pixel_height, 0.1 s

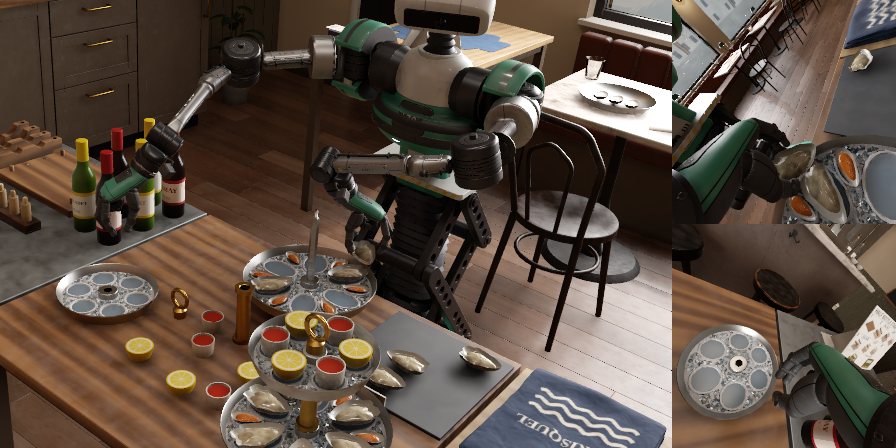R -390 924 1656, 1 100 1, -92 1 -39, 16, tips 15 31 124, 24 62 125, 7 62 125, -10 40 66, -21 39 60. L 154 928 1668, 1 100 -1, -98 1 -19, 49, tips 15 -15 125, 24 -78 126, 7 -78 125, -10 -41 61, -21 -40 55. Base. Camera 1061, 4 46 88, 100 -9 0

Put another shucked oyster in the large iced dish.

R119227137500500500501t500500500i501500500m500500500r500500500l500500500 L343240133500518501485t500495500i500502500m500502500r500500500l500500500 B500500500
